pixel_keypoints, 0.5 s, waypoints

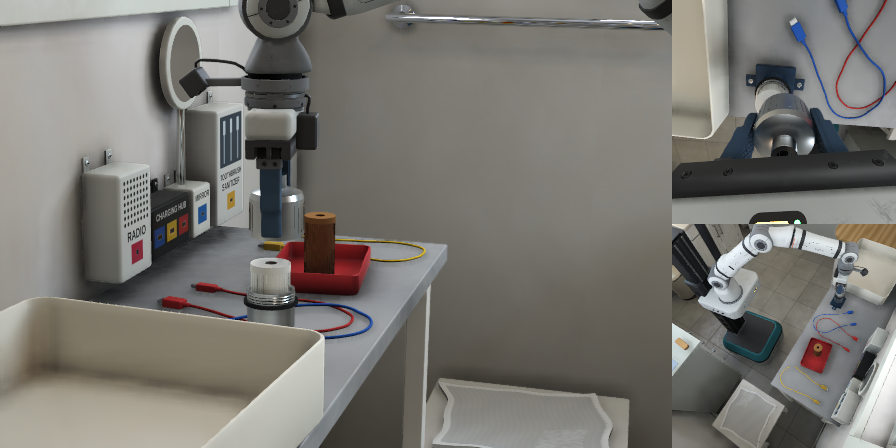R -64 -6 1195, -1 97 23, 9 -23 97, 57. Camera 429, 2 -97 -23

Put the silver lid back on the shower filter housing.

R435404497430582501439557494
